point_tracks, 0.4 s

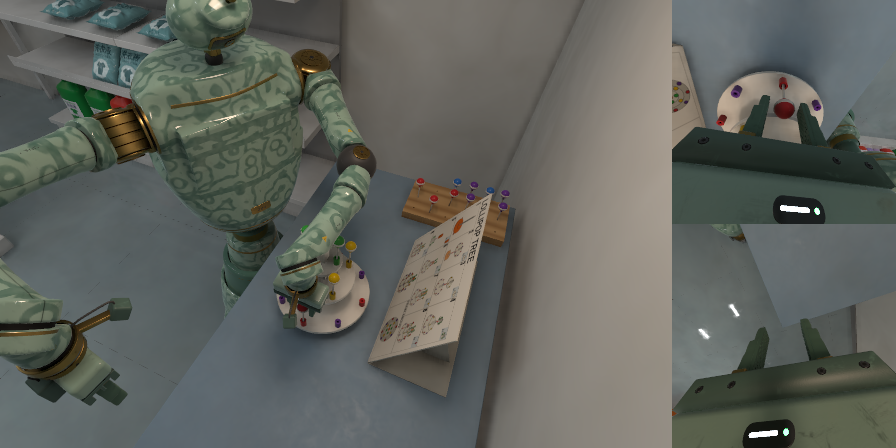R -353 249 564, 1 66 75, 86 38 -34, 45. L -77 193 859, -4 57 82, -91 -36 20, 40. Base. Camera 892, 1 -67 -74
0: (60.2, 354.6, 0.474)
1: (91.1, 374.1, 0.575)
2: (118.6, 396.9, 0.553)
10: (300.0, 283.8, 0.760)
11: (290.6, 300.7, 0.865)
12: (313.4, 311.1, 0.853)
base: (0.000, 0.000, 0.000)

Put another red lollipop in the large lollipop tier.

0: (60.3, 354.7, 0.474)
1: (91.1, 374.1, 0.575)
2: (118.6, 397.0, 0.553)
10: (299.7, 281.9, 0.754)
11: (290.1, 299.2, 0.859)
12: (313.4, 309.8, 0.847)
